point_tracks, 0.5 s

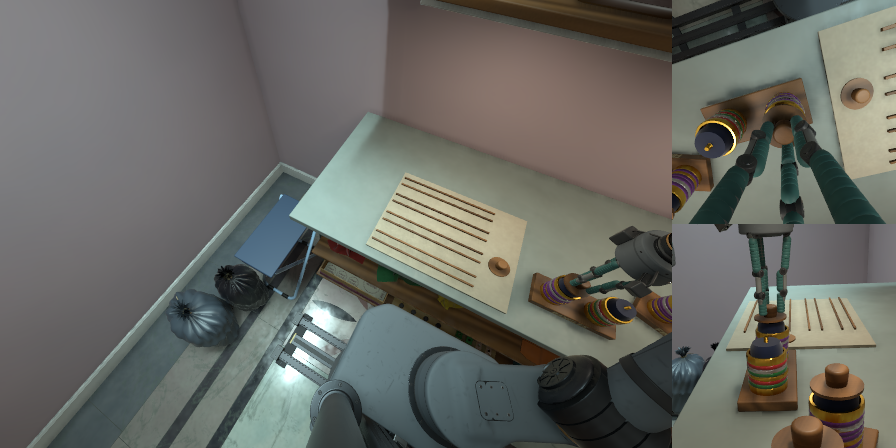R 647 152 659, 0 50 87, -100 -5 3, 28. Base. Camera 787, 0 -49 -87
0: (631.0, 265.4, 0.555)
1: (593.8, 282.1, 0.659)
2: (574.8, 281.1, 0.660)
base: (0.000, 0.000, 0.000)

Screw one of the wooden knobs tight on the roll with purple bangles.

0: (630.3, 265.8, 0.556)
1: (592.3, 285.7, 0.655)
2: (575.3, 277.9, 0.666)
